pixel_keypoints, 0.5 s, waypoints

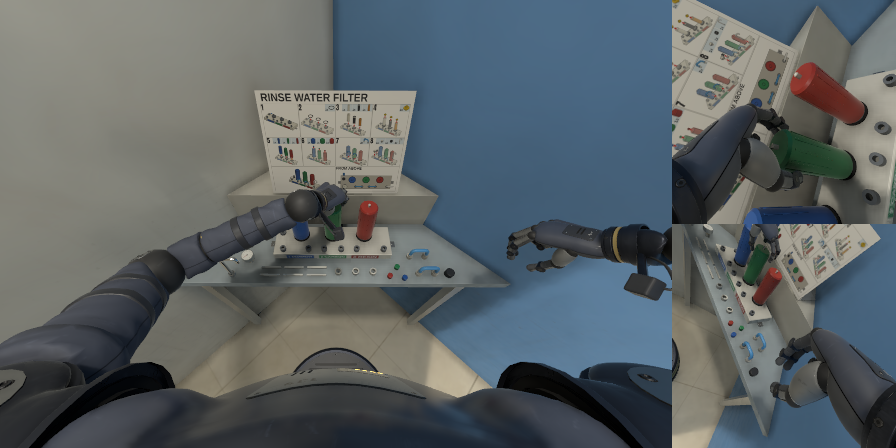R 417 80 498, 0 57 82, -61 -65 45, 25, tips 15 27 125, 23 66 126, 7 67 126, -10 41 66, -21 39 60. L -11 -45 709, -9 28 96, -69 68 -26, 63, tips 15 -8 125, 24 -86 126, 6 -86 125, -10 -40 67, -22 -39 60. Base. Head 0 55. Camera 737, 0 -57 -82

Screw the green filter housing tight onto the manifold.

R731508502t500500500i500501500m500500500r500500500l500500500 L497438524498490492492463512t500496500i500504500m500505500r500500500l500500500 B500500500 E503499
